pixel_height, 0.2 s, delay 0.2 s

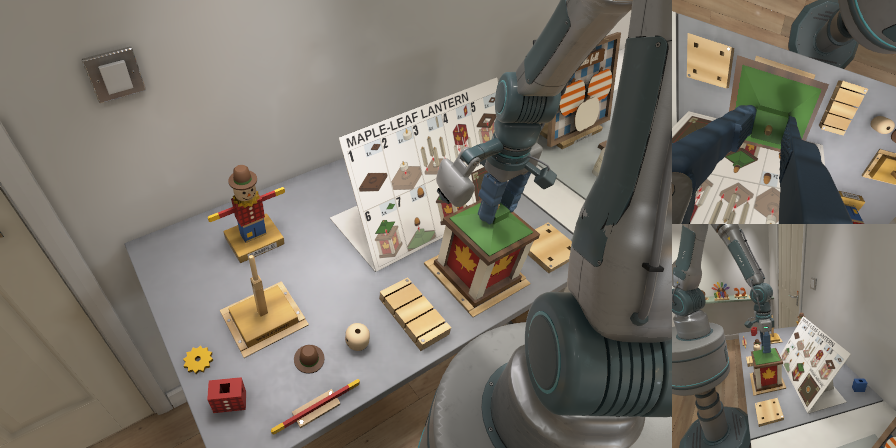R 279 656 639, 0 100 1, -86 0 -51, 35. Base. Camera 852, 0 73 68, 100 1 0

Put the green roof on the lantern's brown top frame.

R487212196500500500512 B500500500
